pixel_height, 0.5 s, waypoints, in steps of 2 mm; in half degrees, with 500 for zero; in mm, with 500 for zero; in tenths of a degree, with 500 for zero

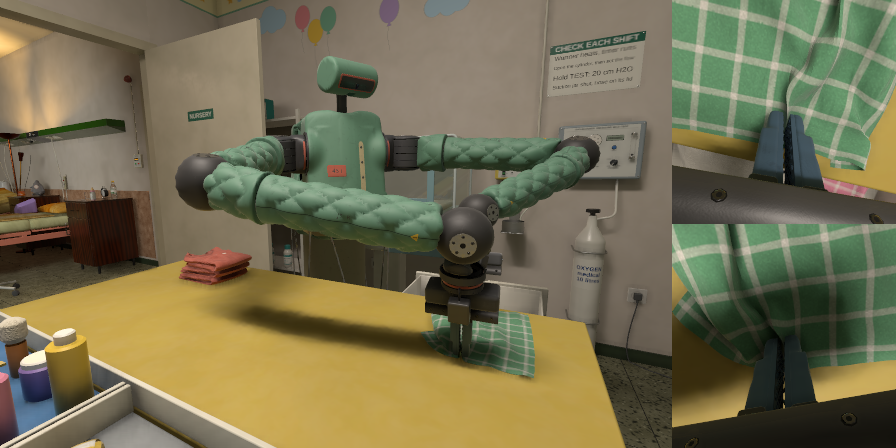R 210 308 549, 8 98 17, 89 0 -45, 4. L 303 308 735, -9 98 -18, -89 0 45, 4. Base. Camera 1143, 0 16 99, 100 2 0

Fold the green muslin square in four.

R461335428500500499496 L472295428501500499496 B500500500
